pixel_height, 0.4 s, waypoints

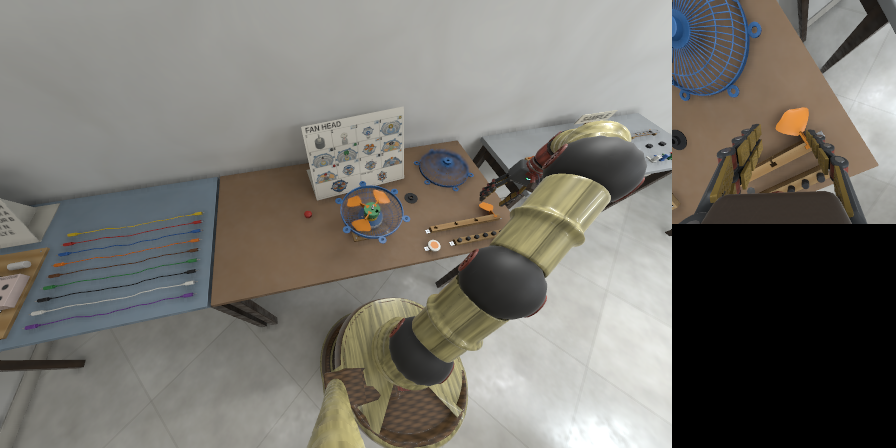R 625 715 545, -15 99 5, 93 16 -34, 71. Base. Camera 792, 0 86 51, 100 0 0

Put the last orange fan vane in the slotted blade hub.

R493200056501500499500 B500500500
